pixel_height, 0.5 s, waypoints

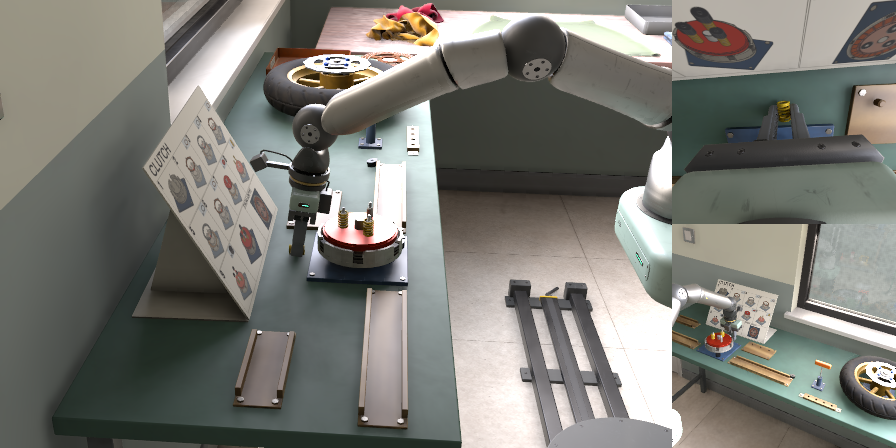R -57 683 1293, -14 99 1, 3 0 100, 17. Base. Camera 700, 1 44 90, 100 -2 0

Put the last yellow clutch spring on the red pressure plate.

R307200100465536495497 B500500500
